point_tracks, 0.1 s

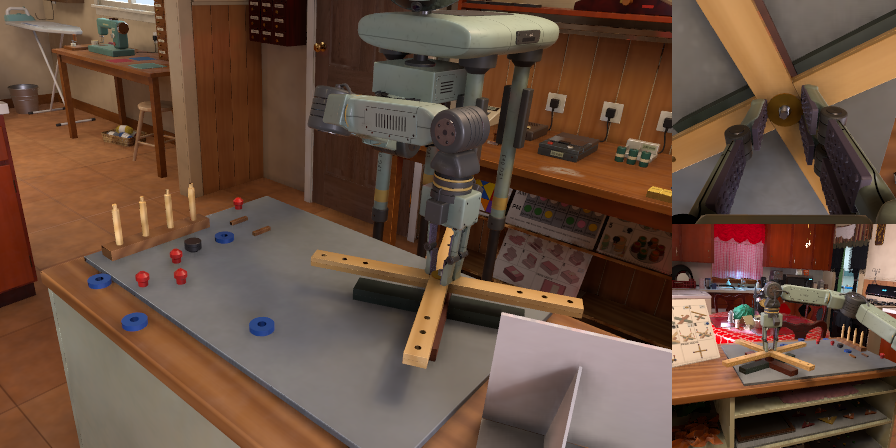R 183 76 965, -4 91 41, 71 32 -63, 29. Base. Camera 556, 4 -91 -41
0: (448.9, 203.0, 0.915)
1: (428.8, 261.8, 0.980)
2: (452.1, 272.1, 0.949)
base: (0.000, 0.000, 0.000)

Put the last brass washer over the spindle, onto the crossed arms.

0: (447.9, 203.4, 0.916)
1: (434.6, 265.1, 0.972)
2: (444.1, 269.3, 0.959)
